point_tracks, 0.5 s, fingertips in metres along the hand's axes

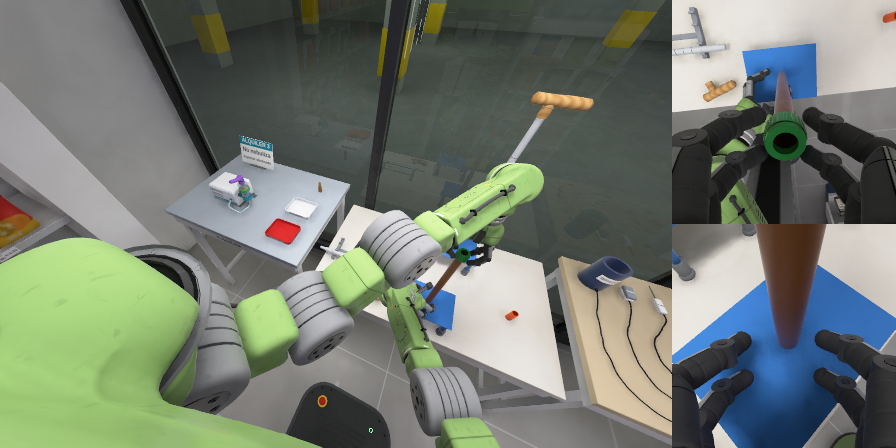R 338 297 875, 63 32 71, 35 71 -62, 51, tips 19 -34 147, 18 33 147, -18 34 147, -18 -36 147. L 367 86 646, 2 67 74, 84 39 -37, 29, tips 19 22 146, 18 -22 146, -18 -22 146, -18 23 146. Base. Camera 1674, 0 -66 -75
0: (409.6, 296.4, 0.790)
1: (416.4, 290.8, 0.897)
2: (427.1, 307.5, 0.853)
3 thumb: (0.019, -0.034, 0.147)
4 index: (0.018, 0.033, 0.147)
5 middle: (-0.018, 0.034, 0.147)
6 ring: (-0.018, -0.036, 0.147)
10: (481.5, 224.9, 0.558)
11: (471.2, 256.4, 0.637)
12: (453.3, 249.0, 0.655)
13 thumb: (0.019, 0.022, 0.146)
14 index: (0.018, -0.022, 0.146)
15 middle: (-0.018, -0.022, 0.146)
16 ring: (-0.018, 0.023, 0.146)
base: (0.000, 0.000, 0.000)

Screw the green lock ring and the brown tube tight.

0: (409.7, 298.2, 0.793)
1: (416.5, 292.5, 0.901)
2: (427.2, 309.4, 0.856)
4 index: (0.018, 0.034, 0.147)
5 middle: (-0.018, 0.038, 0.148)
6 ring: (-0.018, -0.036, 0.148)
10: (481.8, 225.1, 0.559)
11: (468.6, 256.6, 0.639)
12: (456.2, 249.5, 0.656)
13 thumb: (0.019, 0.014, 0.146)
14 index: (0.018, -0.016, 0.146)
15 middle: (-0.018, -0.017, 0.146)
16 ring: (-0.018, 0.016, 0.146)
